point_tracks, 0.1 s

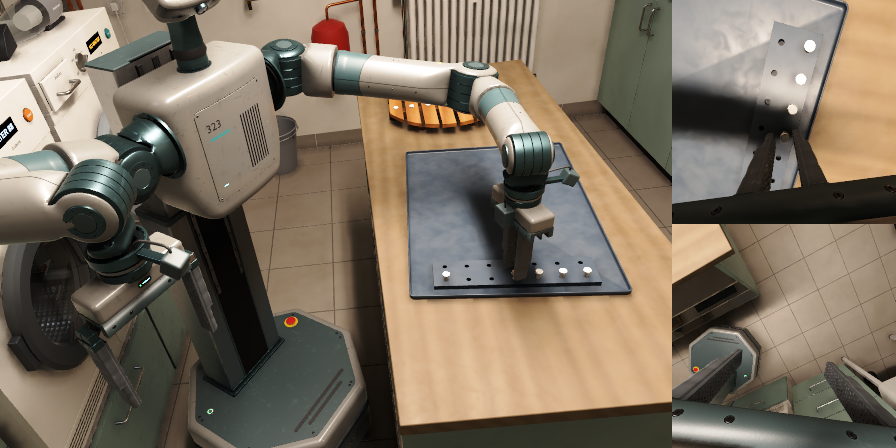R -221 179 719, 12 79 61, -56 56 -61, 128. L 352 86 1057, 12 79 60, 30 55 -78, 28. Base. Camera 791, -12 -79 -60
0: (139.6, 293.2, 0.646)
1: (208.8, 319.3, 0.765)
2: (126.4, 398.3, 0.674)
10: (519.2, 218.2, 0.985)
11: (520.7, 274.0, 1.038)
12: (507.1, 259.2, 1.075)
base: (0.000, 0.000, 0.000)

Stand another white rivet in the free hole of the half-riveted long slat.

0: (139.7, 293.2, 0.646)
1: (208.9, 319.5, 0.765)
2: (126.4, 398.4, 0.674)
10: (519.2, 222.9, 0.991)
11: (520.7, 278.1, 1.045)
12: (507.2, 263.3, 1.082)
